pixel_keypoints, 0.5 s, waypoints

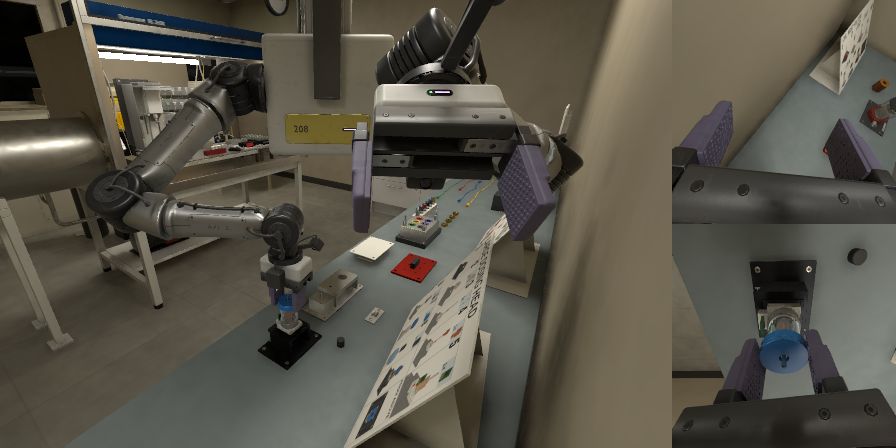R -103 163 679, -1 92 39, 91 17 -39, 43. L 70 -12 205, -10 81 -58, -99 -5 10, 94. Base. Camera 1394, 1 -92 -39

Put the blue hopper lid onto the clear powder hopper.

R449538502454601519451624483 L592314500 B500500500
